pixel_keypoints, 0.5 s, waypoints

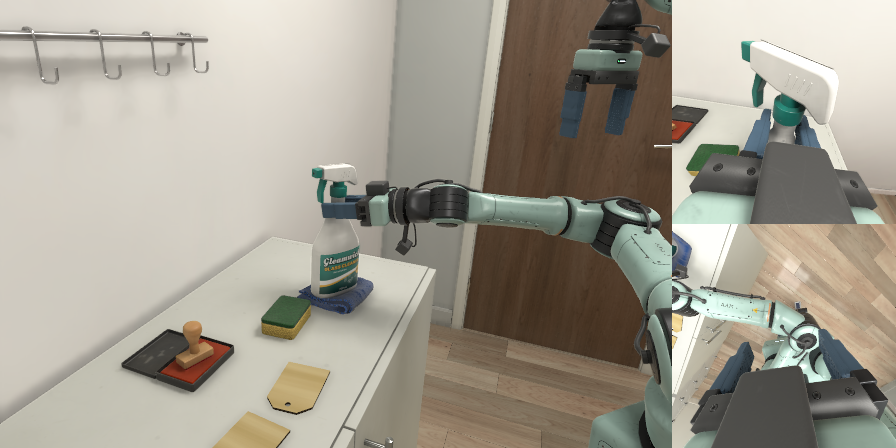R 430 -161 789, -2 93 36, 93 -12 36, 94. L -5 -34 923, -90 -1 43, 41 -32 86, 37. Camera 500, 2 -93 -36

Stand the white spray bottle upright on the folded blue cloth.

R770243500728358500777354500 L555474501504467508489483492
